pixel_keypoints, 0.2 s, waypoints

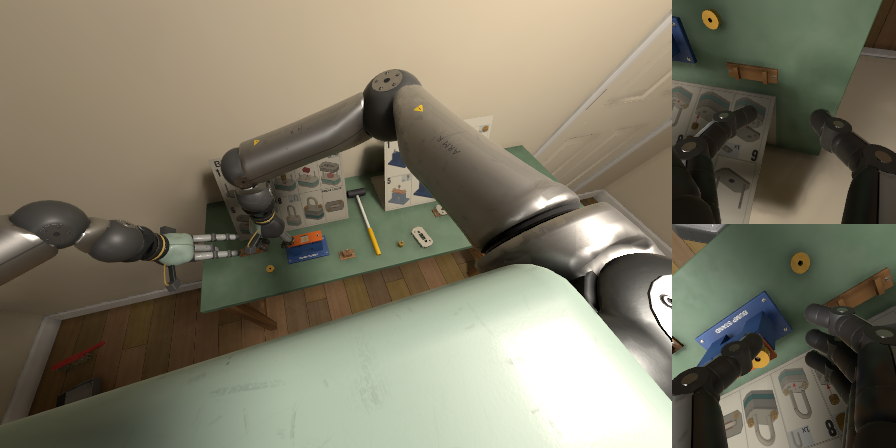R -187 57 687, -3 53 85, -97 -23 10, 36, tips 0 -27 145, 23 26 147, 0 26 147, -23 26 147. L -372 88 629, 11 24 96, -96 27 5, 44, tips 0 31 145, 23 -103 129, 0 -30 147, -23 -103 129. Base. Head -16 58. Camera 1602, 0 -52 -85

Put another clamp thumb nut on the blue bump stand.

R426502516445531522424534503t500500500i500500500m500500500r500499500 L332536500355550500379541499t500500500i500500500m500500500r500500500 B500500500 E501500
